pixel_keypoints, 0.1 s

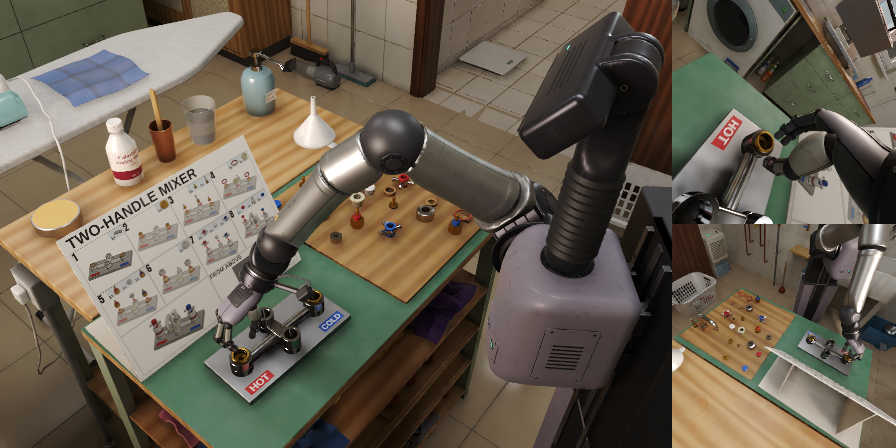R -168 206 1144, 0 74 67, -81 39 -43, 27, tips 13 20 104, 20 59 105, 5 60 105, -9 34 55. Base. Camera 1000, -1 -74 -67

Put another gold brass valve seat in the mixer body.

R413553530432613526406628529t500499500i500501500m500501500r500500500 B500500500
